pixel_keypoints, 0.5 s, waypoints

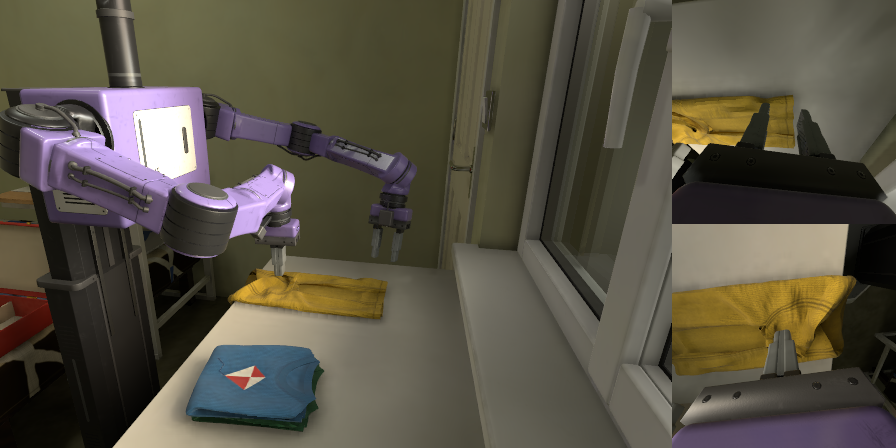R -135 107 987, 0 93 37, -99 -5 13, 0. L 123 77 1039, -13 98 14, 90 18 -40, 40. Base. Camera 1258, 1 -94 -33

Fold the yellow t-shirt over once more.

R436520526442588524435586524 L555474500
